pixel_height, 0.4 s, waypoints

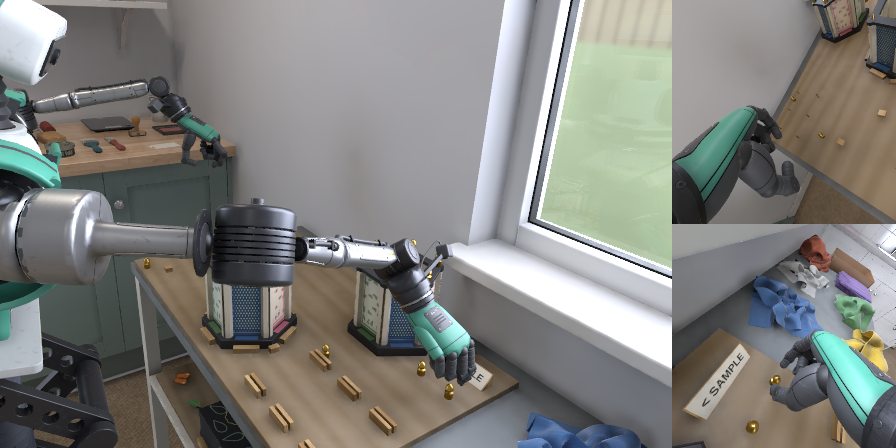R 223 572 743, 16 98 13, 63 0 -78, 16, tips 15 25 124, 15 68 125, 6 44 75, -10 40 66, -22 39 60. L -319 398 1303, -1 100 0, -100 -1 0, 22, tips 17 -21 106, 17 -73 108, 6 -43 74, -10 -40 66, -21 -39 60. Base. Camera 637, 2 38 92, 100 -4 0

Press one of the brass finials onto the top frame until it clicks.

R450376057500499500494t500505500i500497500m500500500r500500500l501500501 L203167240500500500499t500500500i501501500m500500499r500500500l501500500 B500500500
